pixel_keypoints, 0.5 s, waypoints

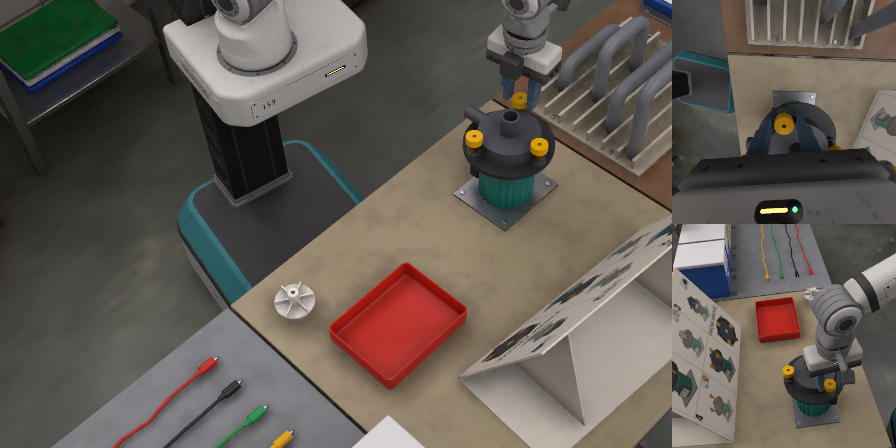R 305 -211 1659, 9 62 78, 77 46 -45, 35. Camera 1368, -9 -62 -78

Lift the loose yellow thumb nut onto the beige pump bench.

R686227500685292502678326498
